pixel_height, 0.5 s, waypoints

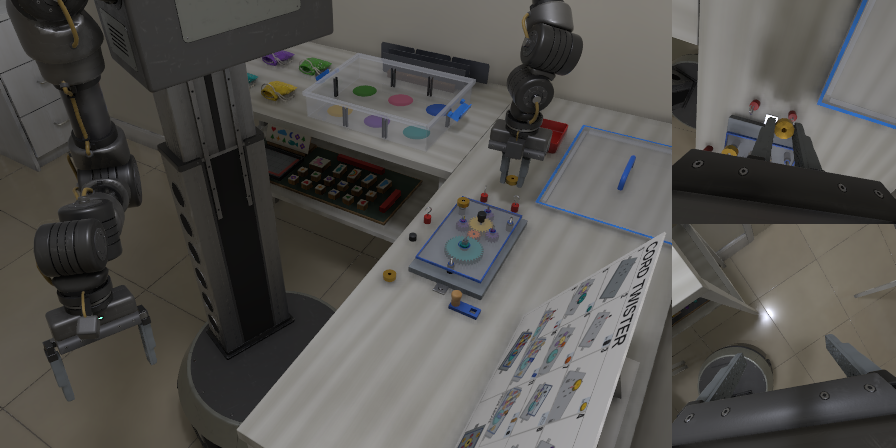R -362 694 503, 4 97 -26, -80 -13 -58, 110. L 343 713 981, 0 100 0, 88 0 -48, 24. Base. Camera 789, -3 64 77, 100 4 0

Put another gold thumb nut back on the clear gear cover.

R110371096500500500500 L513194080500375500476 B500500500
